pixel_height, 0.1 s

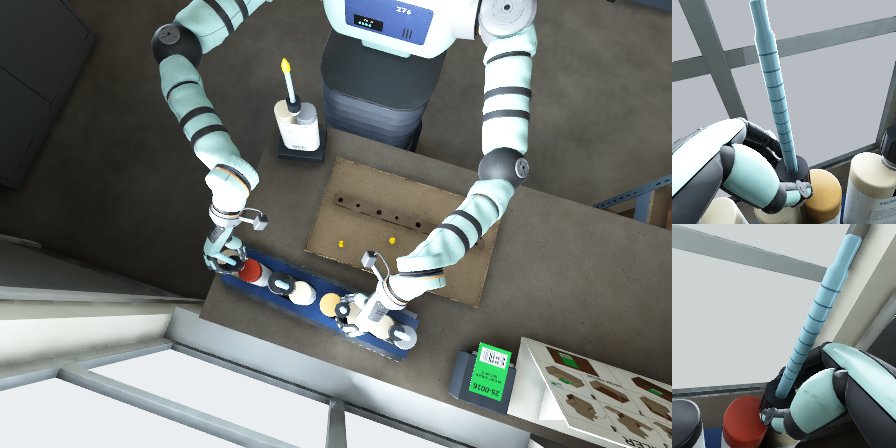R -213 819 91, 27 88 -39, -83 0 -56, 23, tips 12 22 104, 19 57 105, 4 59 105. L 13 820 -6, -55 82 14, 25 0 97, 23, tips 18 -21 105, 18 -56 104, 3 -56 104. Base. Camera 1061, 0 98 21, 100 0 0

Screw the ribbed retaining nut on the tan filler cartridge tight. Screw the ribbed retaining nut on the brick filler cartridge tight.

R234262242500532500486t503525490i499483494m500489496 L343310241500501500485t497471489i499517494m500506498
